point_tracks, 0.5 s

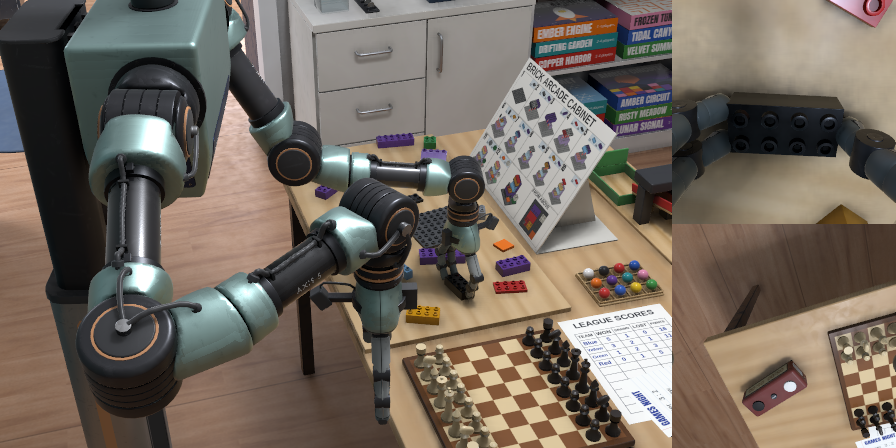R 56 187 1153, 3 84 54, 0 -54 84, 126, tips 0 -75 146, 12 74 147, -12 74 147. L 246 114 1792, 3 84 54, 44 47 -76, 58, tips 0 38 145, 12 -37 146, -12 -37 146. Base. Camera 1107, -3 -84 -54
0: (378.0, 293.9, 1.088)
1: (381.3, 409.4, 1.091)
2: (376.2, 331.9, 1.214)
3: (0.000, -0.075, 0.146)
4: (0.012, 0.074, 0.147)
5: (-0.012, 0.074, 0.147)
10: (461.1, 230.1, 1.727)
11: (469.5, 290.8, 1.763)
12: (448.2, 270.4, 1.822)
13: (0.000, 0.038, 0.145)
14: (0.012, -0.037, 0.146)
15: (-0.012, -0.037, 0.146)
base: (0.000, 0.000, 0.000)

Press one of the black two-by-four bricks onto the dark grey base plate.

0: (377.9, 293.9, 1.088)
1: (381.3, 409.5, 1.091)
2: (376.2, 332.1, 1.214)
10: (457.9, 205.1, 1.735)
11: (464.2, 264.1, 1.776)
12: (447.2, 248.3, 1.824)
13: (0.000, 0.012, 0.139)
14: (0.012, -0.015, 0.142)
15: (-0.012, -0.015, 0.142)
